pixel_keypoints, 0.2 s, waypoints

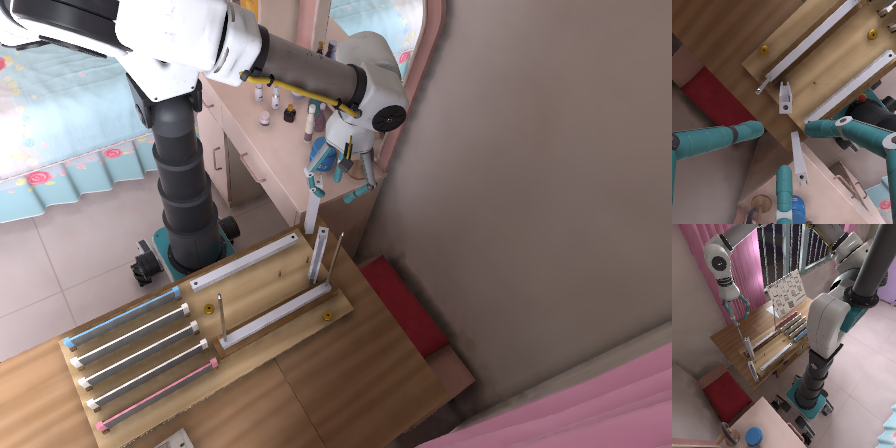R 0 -66 894, -16 53 83, -78 -58 23, 43, tips 0 -28 199, 24 14 199, -24 14 199. Base. Camera 1109, 15 -54 -83

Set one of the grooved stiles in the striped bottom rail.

R510392519512470513484440515t500500500i500500500m500500500
